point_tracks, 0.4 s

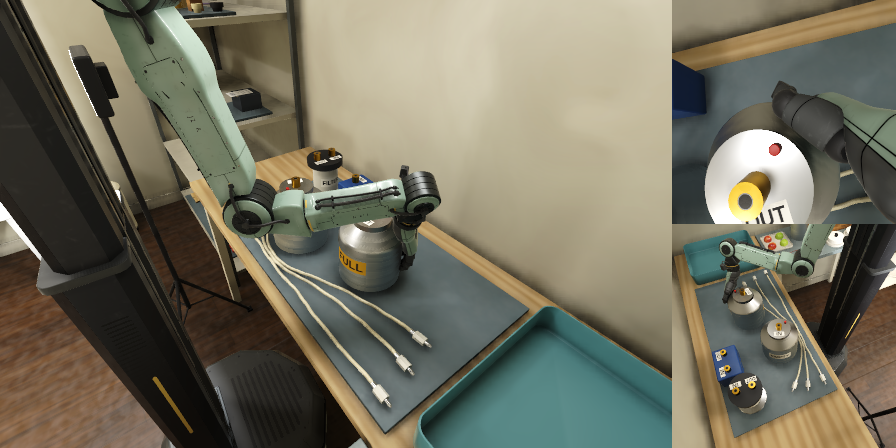R 109 47 887, -66 29 69, 73 47 50, 33, tips 69 108 81, 30 155 133, 5 165 137, -18 156 132. Base. Camera 712, -2 -79 -61
0: (412.0, 228.0, 0.804)
1: (368.8, 235.8, 0.874)
2: (381.8, 244.6, 0.900)
3: (0.069, 0.108, 0.081)
4: (0.030, 0.155, 0.133)
5: (0.005, 0.165, 0.137)
6: (-0.018, 0.156, 0.132)
base: (0.000, 0.000, 0.000)

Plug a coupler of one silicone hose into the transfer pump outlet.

0: (416.4, 230.1, 0.807)
1: (373.9, 237.4, 0.878)
2: (380.7, 242.7, 0.894)
3: (0.069, 0.109, 0.080)
4: (0.030, 0.144, 0.141)
5: (0.005, 0.149, 0.147)
6: (-0.017, 0.137, 0.143)
